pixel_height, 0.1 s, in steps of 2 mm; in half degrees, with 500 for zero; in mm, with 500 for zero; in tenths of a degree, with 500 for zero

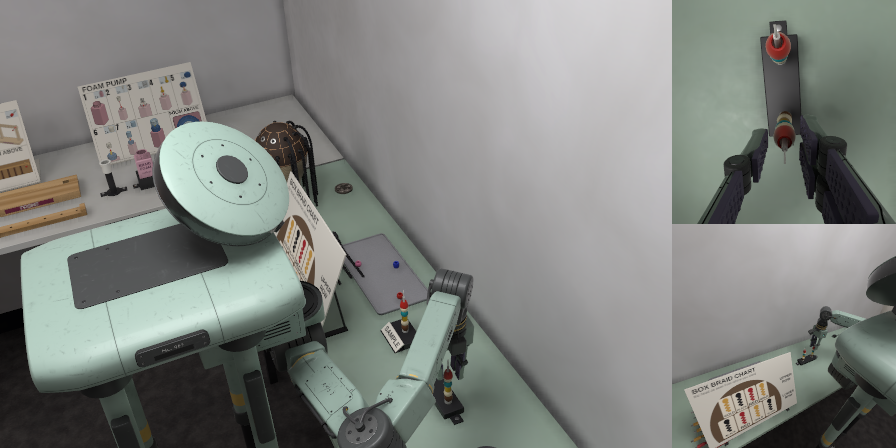R 138 1193 1139, -3 100 8, 96 0 28, 29. Base. Camera 2096, -5 57 82, 100 9 0

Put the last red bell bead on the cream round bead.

R447367454500500500521
